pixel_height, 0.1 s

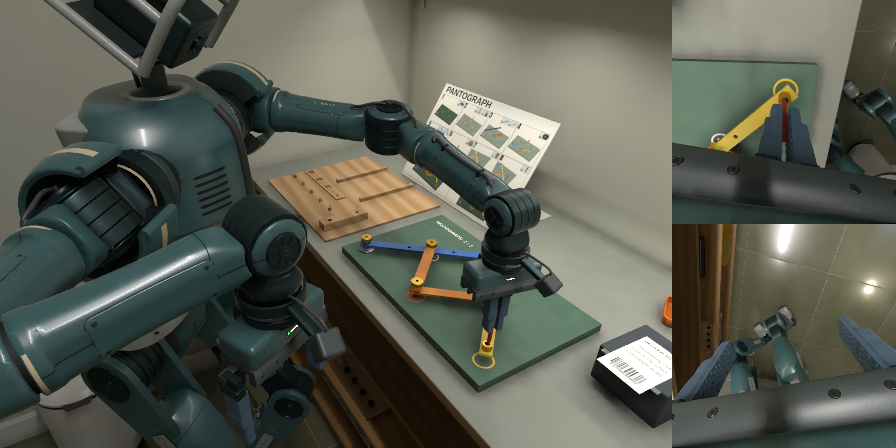R -73 445 376, -1 100 0, -58 0 -82, 110. L 242 568 612, 0 100 -1, -96 0 -28, 6. Base. Camera 676, -2 52 86, 100 3 0

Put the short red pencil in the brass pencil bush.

R282390231 L491324104500500500494 B500500500
